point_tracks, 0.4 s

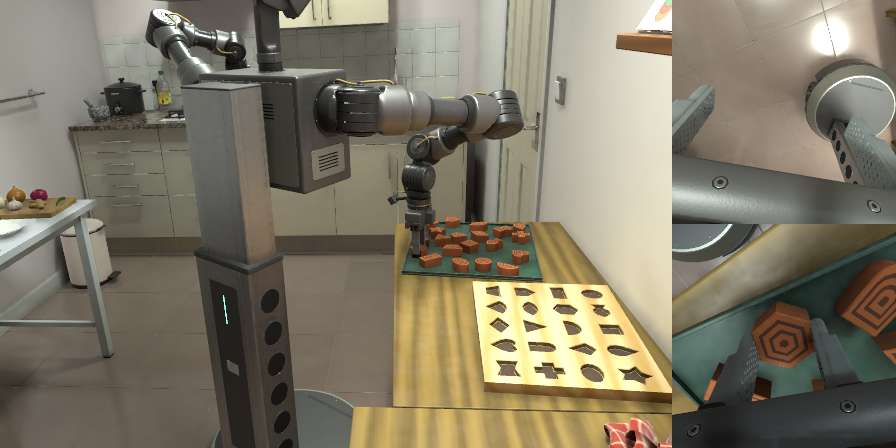R 240 66 1630, 5 94 34, 42 -33 85, 43. L -334 -344 2020, 5 94 33, 76 18 -62, 110. Base. Camera 1433, -5 -94 -34
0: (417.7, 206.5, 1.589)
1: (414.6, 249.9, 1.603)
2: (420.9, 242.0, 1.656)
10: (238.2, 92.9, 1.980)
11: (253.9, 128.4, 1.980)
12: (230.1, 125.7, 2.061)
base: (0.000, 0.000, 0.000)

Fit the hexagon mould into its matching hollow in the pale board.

0: (417.8, 197.9, 1.580)
1: (415.2, 241.0, 1.598)
2: (420.5, 234.5, 1.643)
